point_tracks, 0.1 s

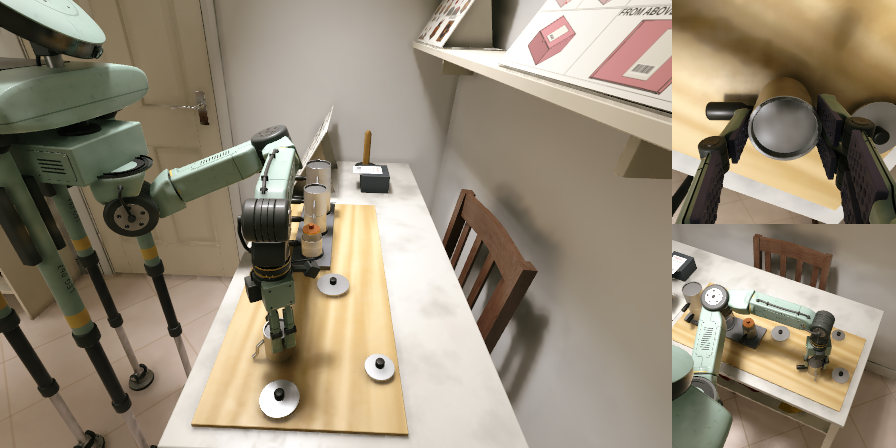R -112 204 651, -2 86 52, 43 47 -77, 54. Base. Camera 584, 3 -86 -52
0: (272.6, 280.8, 0.590)
1: (271.6, 315.2, 0.680)
2: (282.9, 342.7, 0.623)
base: (0.000, 0.000, 0.000)

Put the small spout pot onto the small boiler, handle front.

0: (273.6, 260.1, 0.586)
1: (272.4, 299.4, 0.672)
2: (284.2, 321.4, 0.624)
